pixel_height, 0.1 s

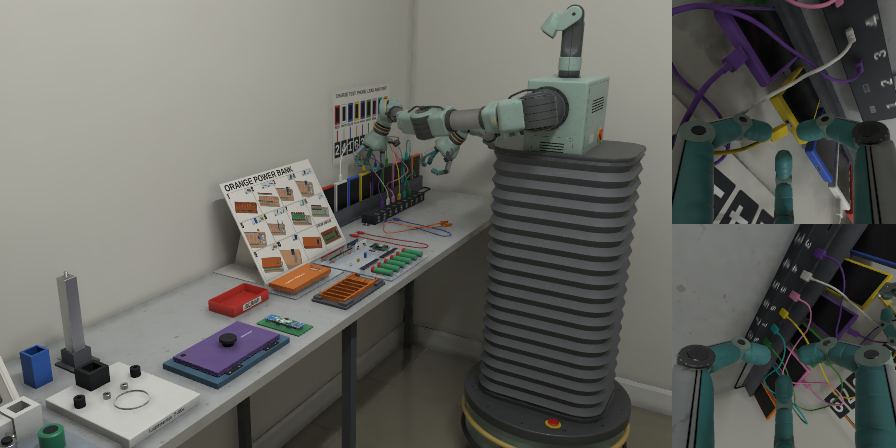R 340 504 2379, -56 74 36, -63 -67 40, 31, tips 0 -23 132, 20 12 133, -20 12 132. L 108 502 2374, -34 91 24, 76 42 -49, 28, tips 0 22 133, 19 -11 132, -19 -11 132. Base. Camera 679, 0 29 96, 100 0 0

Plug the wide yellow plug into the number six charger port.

R427166175500500500501t500501500i500500500m500500500 L368165183499500500501t500500500i501500500m500500500 B500500500
